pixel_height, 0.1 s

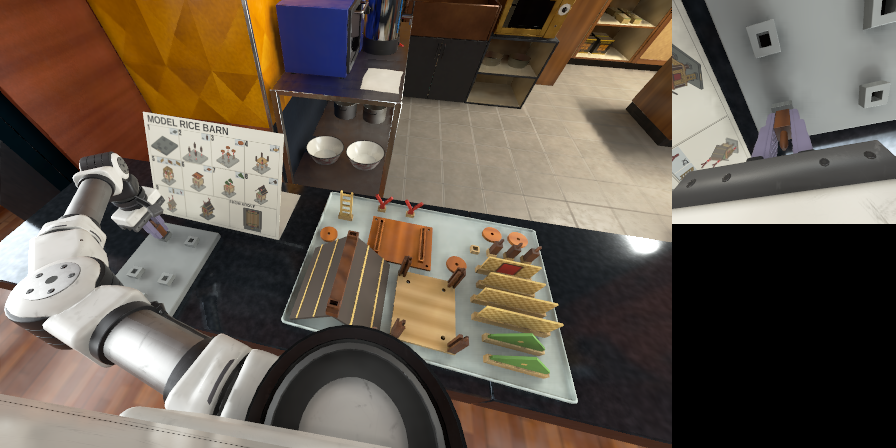R -499 597 441, -1 100 0, -22 0 -97, 17. Base. Head 8 52. Camera 648, 0 79 62, 100 0 0

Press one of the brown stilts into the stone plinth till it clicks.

R158229054500500500483 B500500500
